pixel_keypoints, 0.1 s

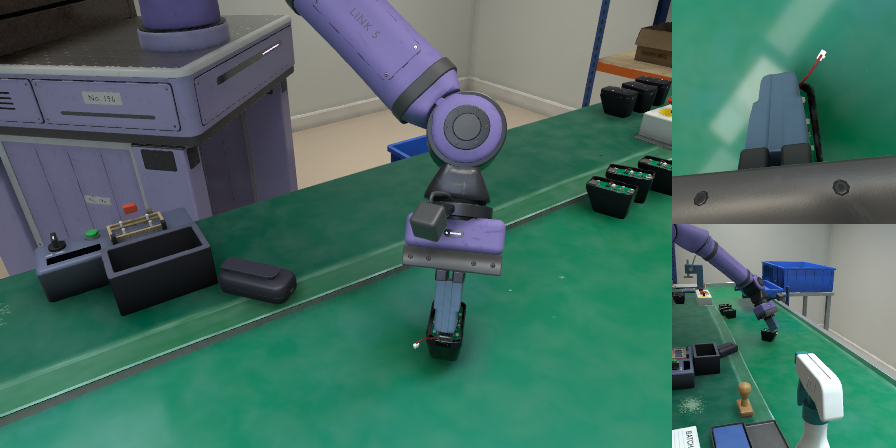R 113 96 529, -10 99 -1, -96 -10 27, 0. Camera 413, -5 -86 -51

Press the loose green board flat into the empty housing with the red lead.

R619468504
